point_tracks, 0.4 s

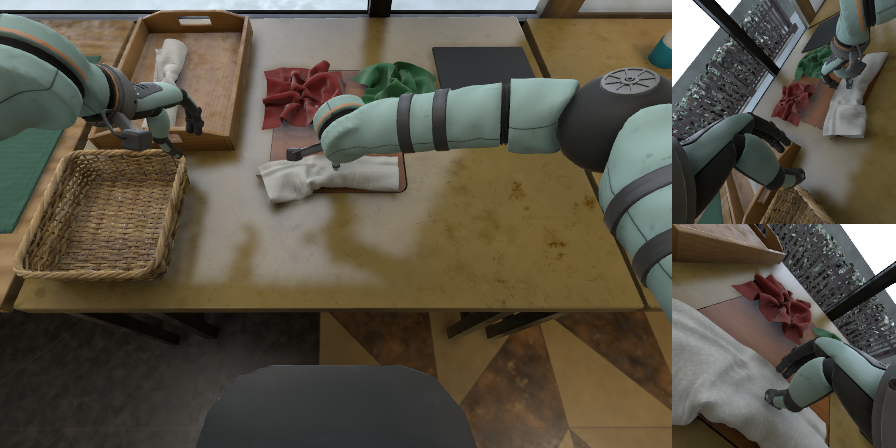R 0 -132 650, 0 46 89, 0 -89 46, 26, tips 13 20 104, 18 58 105, 3 59 105. L -220 -123 481, 0 46 89, -33 84 -44, 34, tips 13 -16 104, 18 -63 105, 3 -62 105. Base. Head 0 52. Camera 543, 0 -46 -89
0: (335.4, 109.3, 0.544)
1: (335.0, 165.5, 0.640)
2: (335.1, 147.1, 0.661)
3: (0.013, 0.020, 0.104)
4: (0.018, 0.058, 0.105)
5: (0.003, 0.059, 0.105)
10: (141.9, 65.9, 0.375)
11: (174.6, 152.4, 0.469)
12: (194.3, 125.7, 0.493)
13: (0.013, -0.016, 0.104)
14: (0.018, -0.063, 0.105)
15: (0.003, -0.062, 0.105)
base: (0.000, 0.000, 0.000)
head: (0.000, 0.899)

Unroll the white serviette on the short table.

0: (335.5, 113.4, 0.552)
1: (335.0, 168.8, 0.647)
2: (335.1, 149.2, 0.670)
3: (0.013, 0.018, 0.105)
4: (0.018, 0.060, 0.105)
5: (0.003, 0.060, 0.105)
10: (141.9, 65.9, 0.375)
11: (174.6, 152.3, 0.470)
12: (194.2, 125.7, 0.493)
13: (0.013, -0.017, 0.104)
